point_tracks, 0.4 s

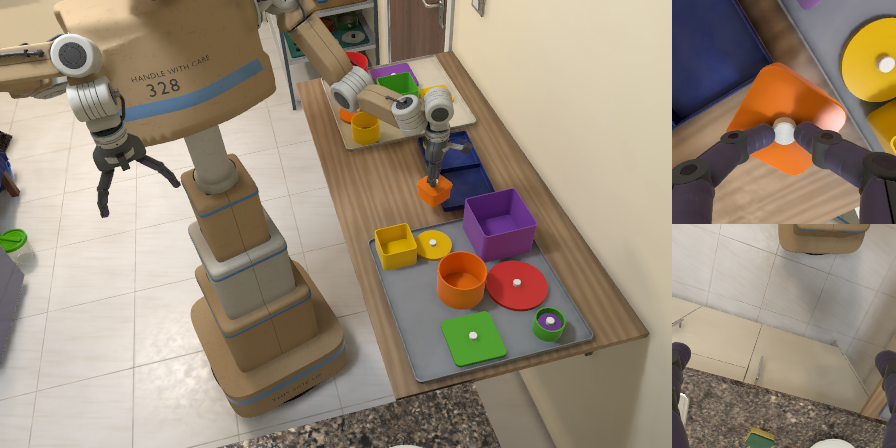R -391 -56 1147, 9 67 74, 87 -41 26, 126, tips 0 -74 146, 0 74 147. L 260 -118 1507, 9 67 74, -33 72 -61, 12, tips 0 15 145, 0 -14 145. Base. Camera 2095, -9 -67 -74
0: (117.1, 149.6, 1.058)
1: (103.4, 210.0, 1.128)
2: (173.8, 180.9, 1.166)
3: (0.000, -0.074, 0.146)
4: (0.000, 0.074, 0.147)
10: (435.7, 142.9, 1.418)
11: (432.3, 182.2, 1.497)
12: (435.2, 174.0, 1.517)
13: (0.000, 0.015, 0.145)
14: (0.000, -0.014, 0.145)
base: (0.000, 0.000, 0.000)

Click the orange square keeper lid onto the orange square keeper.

0: (116.8, 150.2, 1.057)
1: (103.2, 210.6, 1.127)
2: (173.6, 181.5, 1.166)
10: (428.6, 160.1, 1.354)
11: (425.5, 198.5, 1.437)
12: (428.6, 193.3, 1.448)
13: (0.000, 0.006, 0.141)
14: (0.000, 0.000, 0.140)
